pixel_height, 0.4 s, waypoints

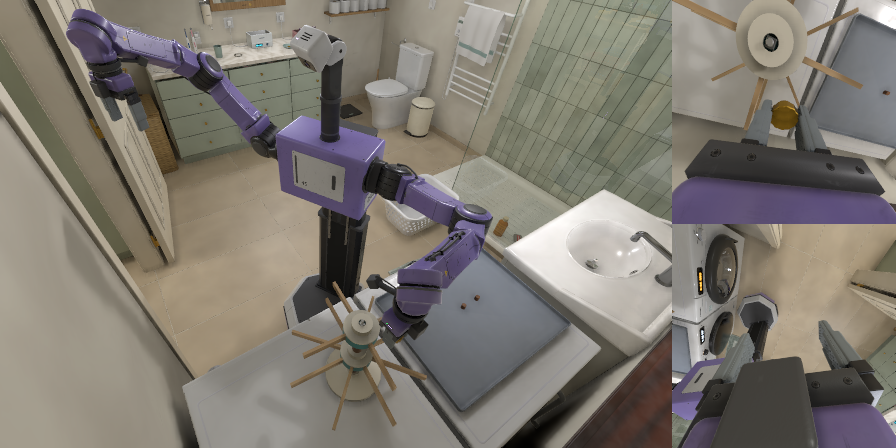R -541 441 824, 0 100 0, -89 0 46, 94. L 163 698 351, -3 100 5, 79 0 62, 35. Base. Camera 1022, 3 70 71, 100 -4 0

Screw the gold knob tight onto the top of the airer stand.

R128119580500500500500 L372323347495512497491 B500500500
